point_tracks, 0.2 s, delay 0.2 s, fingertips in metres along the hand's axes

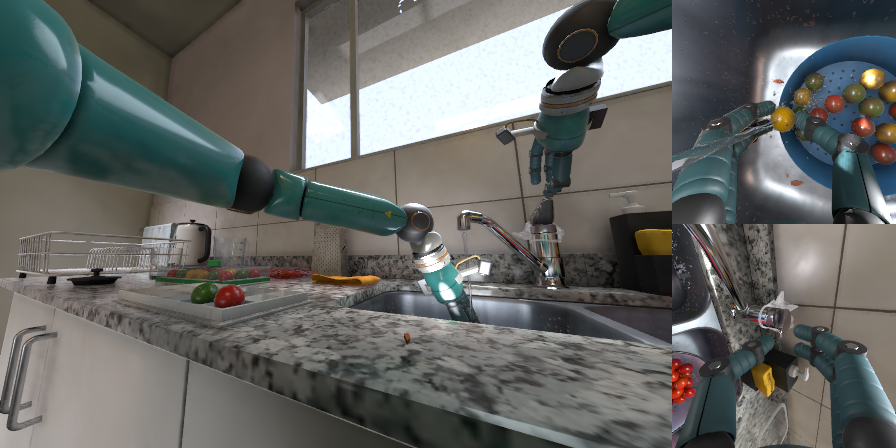R 401 -78 426, 40 67 62, 28 -74 61, 21, tips 0 -20 145, 12 19 147, -12 19 147. L 248 206 404, 46 89 -4, -39 16 -91, 21, tips 0 20 145, 12 -17 146, -12 -19 146. Base. Head 29 -9. Camera 229, 0 -99 15
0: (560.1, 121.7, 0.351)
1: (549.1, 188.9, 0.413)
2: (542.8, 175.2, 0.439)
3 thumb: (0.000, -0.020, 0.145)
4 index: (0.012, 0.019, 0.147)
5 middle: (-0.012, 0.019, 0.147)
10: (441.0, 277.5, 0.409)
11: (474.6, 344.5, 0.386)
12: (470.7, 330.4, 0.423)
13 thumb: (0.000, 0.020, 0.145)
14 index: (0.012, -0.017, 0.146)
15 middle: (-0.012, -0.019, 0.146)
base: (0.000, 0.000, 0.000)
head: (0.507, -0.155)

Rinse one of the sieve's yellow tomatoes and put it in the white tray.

0: (560.1, 121.8, 0.351)
1: (549.2, 189.0, 0.413)
2: (542.8, 175.2, 0.439)
4 index: (0.012, 0.018, 0.146)
5 middle: (-0.012, 0.018, 0.146)
10: (422.3, 257.1, 0.401)
11: (452.2, 323.6, 0.383)
12: (451.2, 315.8, 0.407)
13 thumb: (0.000, 0.014, 0.143)
14 index: (0.012, -0.014, 0.145)
15 middle: (-0.012, -0.014, 0.145)
